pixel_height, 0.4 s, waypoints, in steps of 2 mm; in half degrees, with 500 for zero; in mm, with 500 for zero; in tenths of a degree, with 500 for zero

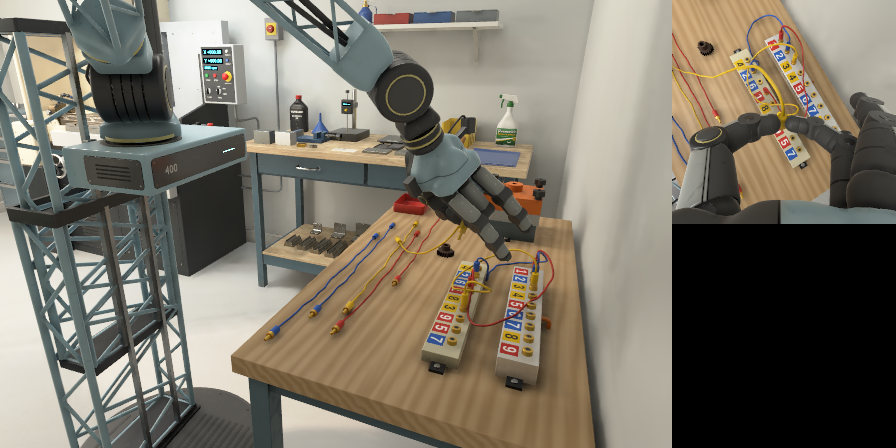R 223 266 730, 50 82 27, 54 -5 -84, 5, tips 0 -17 158, 30 94 176, 0 11 161, -30 95 176. Base. Camera 1350, 0 35 94, 100 0 0

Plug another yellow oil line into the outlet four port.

R528240518527522458495t500519488i500500500m500471479r500501500
